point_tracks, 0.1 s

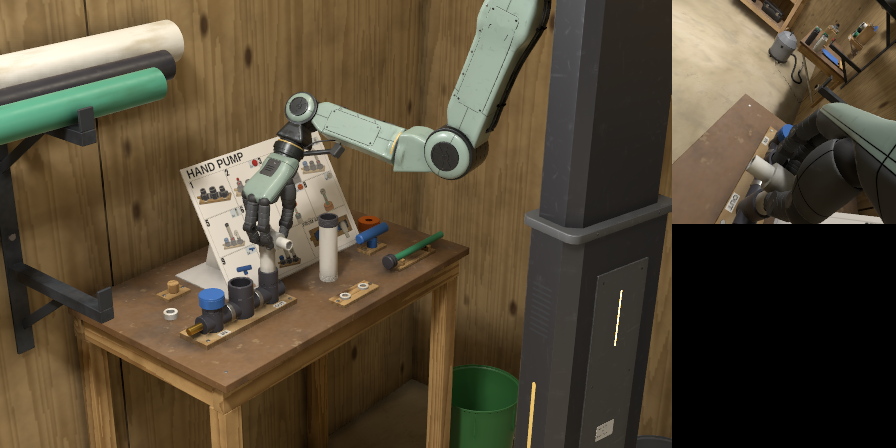R -128 24 2095, 0 91 41, -66 31 -69, 31, tips 20 30 149, 32 80 151, 8 80 150, -14 52 67. Base. Camera 1801, 0 -92 -40
0: (270.7, 180.3, 2.046)
1: (281.1, 231.1, 2.112)
2: (263.6, 238.9, 2.077)
3: (0.020, 0.030, 0.149)
4: (0.032, 0.080, 0.151)
5: (0.008, 0.080, 0.150)
6: (-0.014, 0.052, 0.067)
base: (0.000, 0.000, 0.000)

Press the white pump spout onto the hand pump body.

0: (271.1, 180.1, 2.046)
1: (281.6, 230.8, 2.112)
2: (264.0, 238.8, 2.077)
4: (0.031, 0.080, 0.150)
5: (0.007, 0.081, 0.150)
6: (-0.014, 0.052, 0.068)
